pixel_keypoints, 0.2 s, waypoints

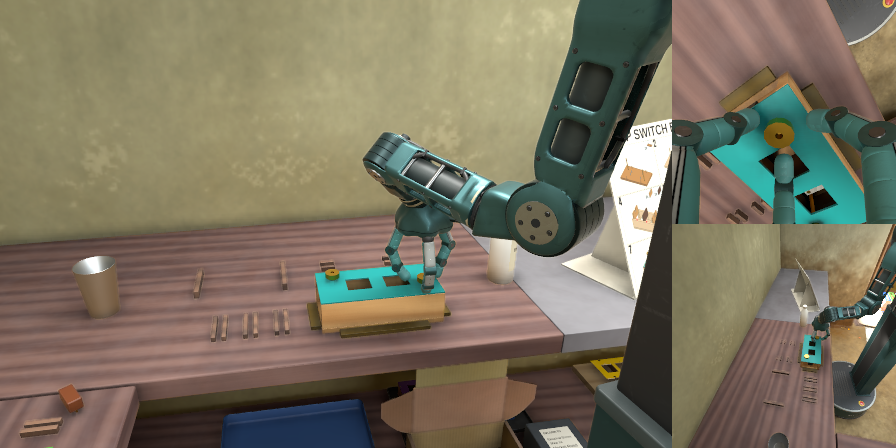R 154 93 924, 5 91 40, -84 26 -48, 46, tips 0 -33 152, 27 15 152, -26 15 152. Base. Camera 534, -3 -92 -39

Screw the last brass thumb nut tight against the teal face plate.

R585485497601564510565592486t500485500i516509500m485509500
